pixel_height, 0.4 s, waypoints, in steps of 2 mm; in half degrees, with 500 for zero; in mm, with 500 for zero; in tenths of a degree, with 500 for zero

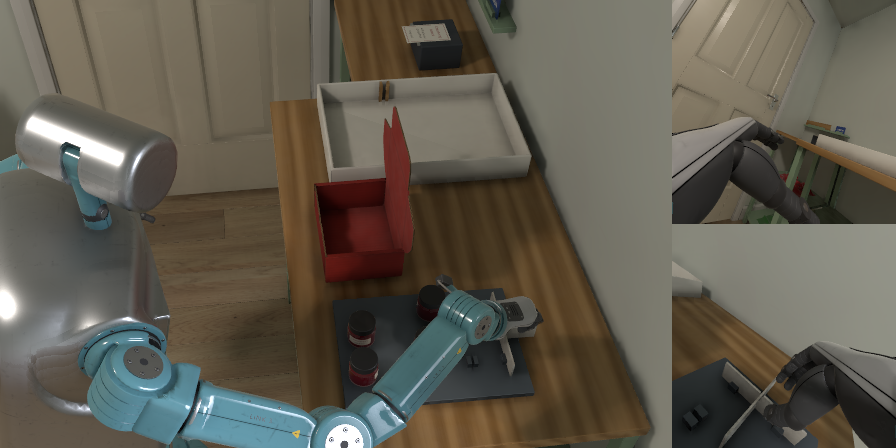R 322 1179 851, 6 95 30, 95 -15 28, 34, tips 15 22 125, 22 71 125, 4 71 126. L -407 1301 1301, 97 21 11, 1 42 -91, 96, tips 15 12 123, 21 -106 124, 4 -106 125. Base. Camera 2049, 1 73 68, 100 -1 0

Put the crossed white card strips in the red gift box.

R508327435507523510500t500500500i500500500m500500500 B500500500
